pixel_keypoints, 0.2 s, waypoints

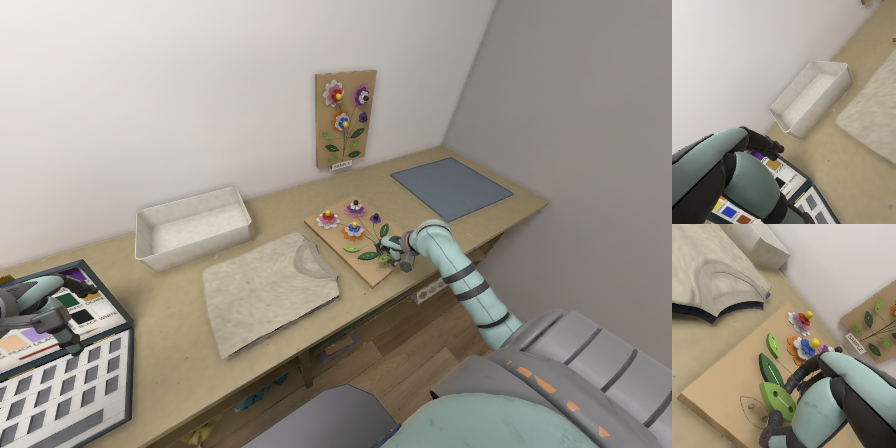R 150 107 687, -5 71 70, -58 -59 56, 12, tips 15 22 91, 15 55 91, 6 37 52. L -384 141 339, -4 71 70, 50 62 -60, 81, tips 13 10 103, 18 -89 104, 3 -90 105. Base. Head -30 40. Camera 608, 5 -71 -70

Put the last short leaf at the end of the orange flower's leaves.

R554518524548560526544553516t500503498i501494497m500500500 L169571500 B500500500
